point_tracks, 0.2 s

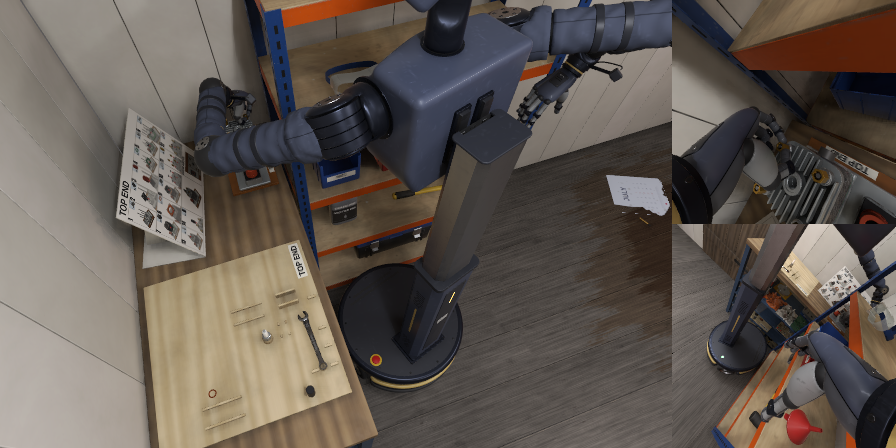R 608 -315 1254, 4 55 83, -88 41 -24, 96, tips 15 -12 123, 21 106 124, 4 106 125, -13 107 122, -28 104 102. L -297 -345 1401, 3 55 83, -24 81 -53, 2, tips 19 -34 107, 20 -58 109, 6 -45 63, -10 -43 56, -22 -42 51. Base. Camera 1135, -4 -55 -83
0: (557.6, 82.3, 1.154)
1: (556.2, 109.3, 1.268)
2: (526.1, 123.1, 1.240)
3: (0.015, -0.012, 0.123)
4: (0.021, 0.106, 0.124)
5: (0.004, 0.106, 0.125)
6: (-0.013, 0.107, 0.122)
7: (-0.028, 0.104, 0.102)
10: (236.7, 88.6, 1.301)
11: (243.8, 120.6, 1.395)
12: (246.1, 116.0, 1.407)
13: (0.019, -0.034, 0.107)
14: (0.020, -0.058, 0.109)
15: (0.006, -0.045, 0.063)
16: (-0.010, -0.043, 0.056)
17: (-0.022, -0.042, 0.051)
base: (0.000, 0.000, 0.000)

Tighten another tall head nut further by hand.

0: (557.7, 82.4, 1.154)
1: (556.3, 109.3, 1.268)
2: (526.2, 123.1, 1.240)
10: (237.0, 88.7, 1.301)
11: (243.7, 120.5, 1.395)
12: (246.8, 116.4, 1.406)
13: (0.018, -0.047, 0.100)
14: (0.021, -0.042, 0.099)
16: (-0.010, -0.044, 0.055)
